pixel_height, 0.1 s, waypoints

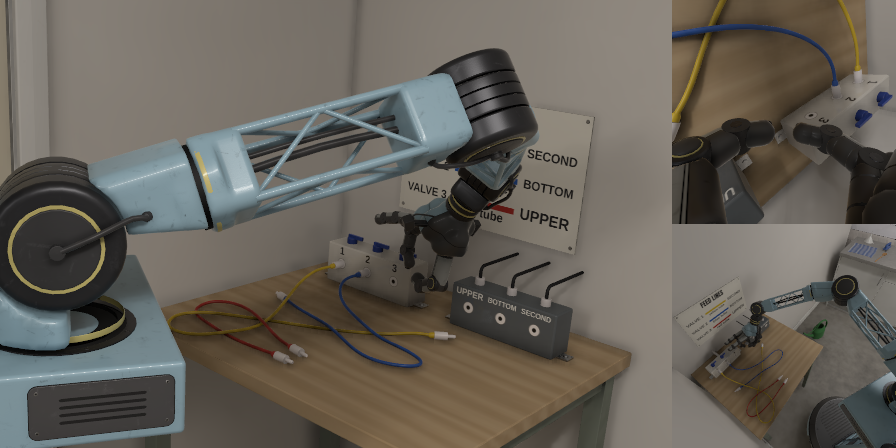R 178 536 1596, -38 83 41, -32 -53 79, 18, tips 0 -22 158, 30 124 157, 0 19 160, -30 124 157. Base. Camera 629, 2 27 96, 100 -6 0

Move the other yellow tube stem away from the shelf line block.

R445282104462522468499t500499499i500500500m500500500r500500500 B500500500
